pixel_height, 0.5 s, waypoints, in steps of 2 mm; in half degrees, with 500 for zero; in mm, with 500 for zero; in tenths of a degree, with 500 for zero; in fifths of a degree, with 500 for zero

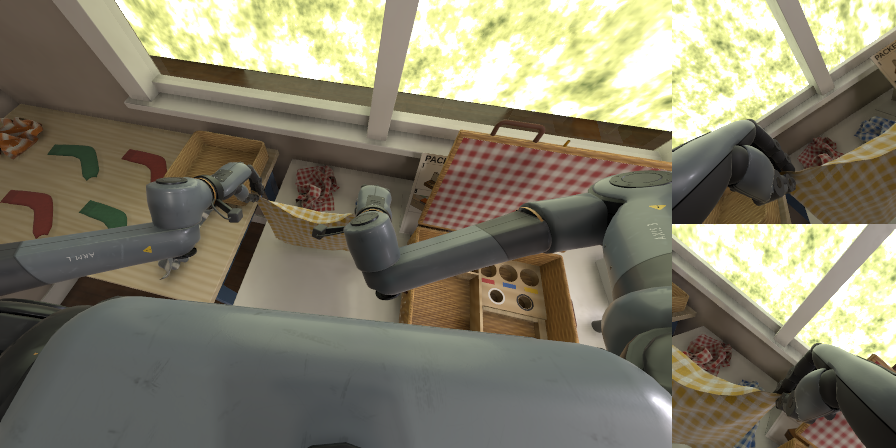R 70 518 293, 5 98 19, 22 -20 95, 0, tips 16 46 122, 24 53 126, 6 47 123, -14 43 56. L -200 519 350, 15 98 16, -22 19 -96, 0, tips 17 -39 124, 24 -55 125, 6 -54 124, -13 -41 64. Base. Head 6 63. Camera 1601, 0 89 46, 100 0 0

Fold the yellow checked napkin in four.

R365212542t506530483i498478490m500487491r500499501 L255193542500500500500t500499500i500500500m500501500r500500499 B500500500 E496499
